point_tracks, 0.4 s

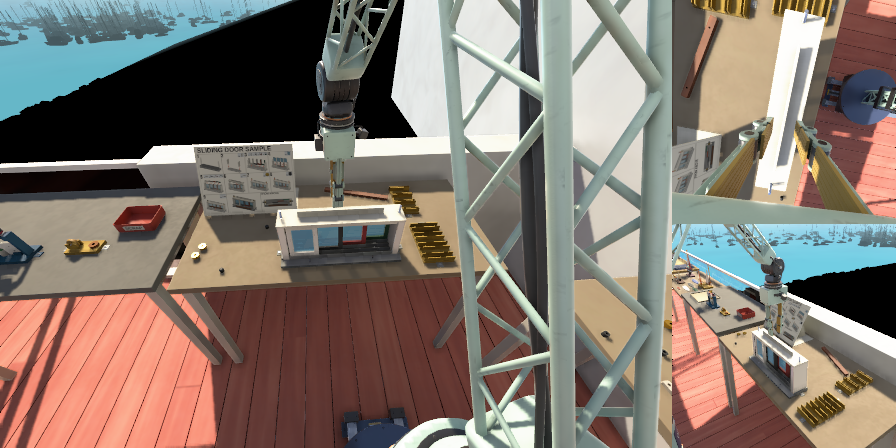R 2 -92 836, 0 72 70, 13 69 -71, 43. Base. Camera 783, 0 -72 -69
0: (335.8, 162.2, 0.752)
1: (334.4, 188.9, 0.858)
2: (336.9, 200.8, 0.813)
base: (0.000, 0.000, 0.000)

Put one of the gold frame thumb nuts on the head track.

0: (305.7, 156.6, 0.735)
1: (305.7, 185.1, 0.839)
2: (312.3, 196.0, 0.797)
